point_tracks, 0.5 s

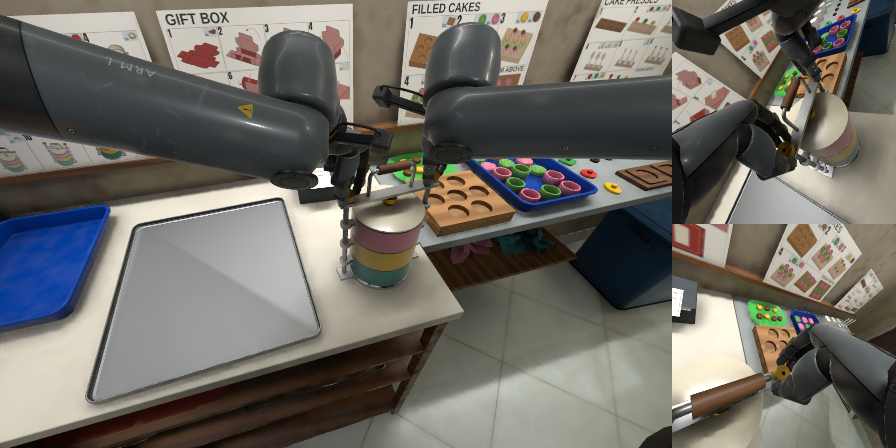R 172 -93 515, 0 72 69, 48 -61 63, 23, tips 16 26 124, 25 66 125, 6 66 124, -14 43 57. L 20 -53 472, -1 73 69, -41 63 -66, 22, tips 17 -27 124, 25 -65 124, 6 -67 125, -14 -43 57. Base. Head -7 43. Camera 512, 0 -73 -69
0: (448.2, 104.0, 0.432)
1: (427.0, 177.5, 0.501)
2: (433.5, 165.7, 0.529)
3: (0.016, 0.026, 0.124)
4: (0.025, 0.066, 0.125)
5: (0.006, 0.066, 0.124)
6: (-0.014, 0.043, 0.057)
10: (350.3, 120.4, 0.390)
11: (342.0, 198.4, 0.458)
12: (351.8, 184.2, 0.486)
13: (0.017, -0.027, 0.124)
14: (0.025, -0.065, 0.124)
15: (0.006, -0.067, 0.125)
16: (-0.014, -0.043, 0.057)
base: (0.000, 0.000, 0.000)
head: (-0.122, 0.759)

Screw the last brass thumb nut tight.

0: (449.7, 104.4, 0.431)
1: (439.8, 179.2, 0.498)
2: (423.0, 165.2, 0.530)
3: (0.016, 0.024, 0.124)
4: (0.025, 0.069, 0.125)
5: (0.006, 0.069, 0.124)
6: (-0.014, 0.042, 0.062)
10: (351.3, 119.8, 0.391)
11: (349.4, 199.4, 0.456)
12: (345.8, 182.4, 0.490)
13: (0.017, -0.026, 0.123)
14: (0.025, -0.068, 0.124)
15: (0.006, -0.070, 0.125)
16: (-0.013, -0.043, 0.056)
